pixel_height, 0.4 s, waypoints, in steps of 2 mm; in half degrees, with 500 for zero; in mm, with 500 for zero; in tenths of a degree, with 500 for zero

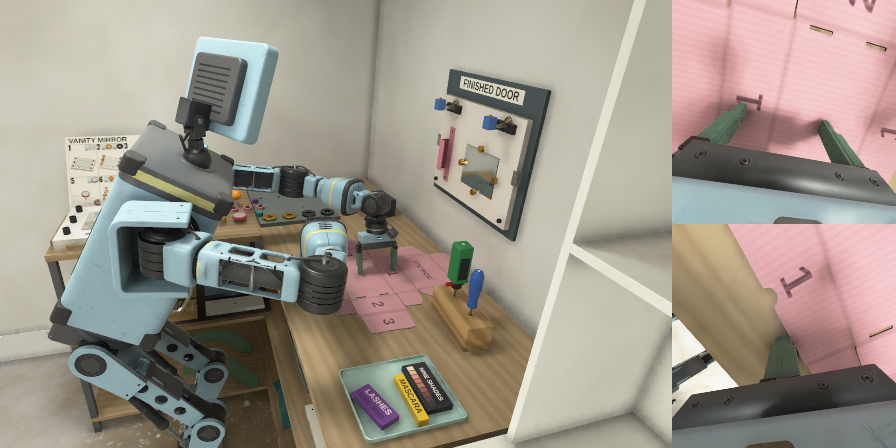R -23 716 1059, 0 100 8, 100 0 2, 0. L 157 712 1189, 7 97 -22, -96 0 -28, 101. Base. Camera 1549, 2 43 90, 100 -4 0

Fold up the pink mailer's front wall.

R320290418551471485505 L375272411501500500501 B500500500
